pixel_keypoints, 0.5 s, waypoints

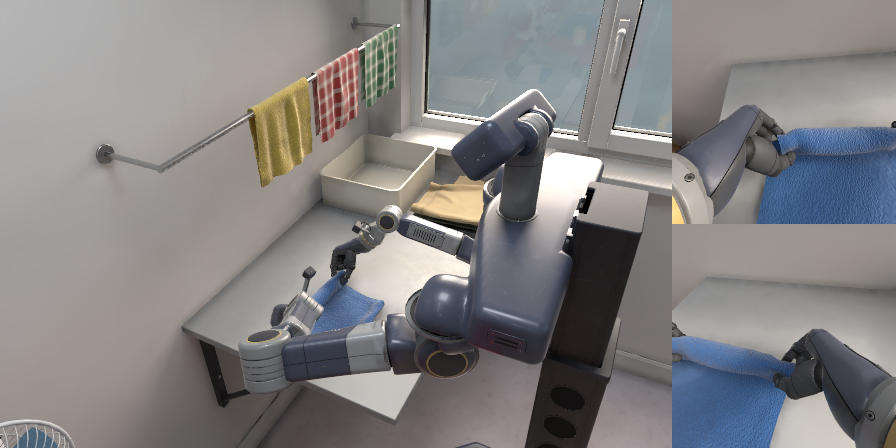R 11 162 1574, -21 97 7, -75 -21 63, 3, tips 16 35 124, 16 60 125, 7 45 63, -10 43 56, -22 42 51. L -100 262 1443, 35 40 84, 92 4 -40, 5, tips 16 -32 124, 16 -60 125, 7 -45 63, -10 -43 56, -22 -41 51. Base. Camera 1808, -7 -83 -56

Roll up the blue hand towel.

R514506486507568477503566473t500508498i502491497m500500501r500500500l500500500 L437618470465631472460629472t500490497i501509497m500501500r500500500l500500500 B500500500
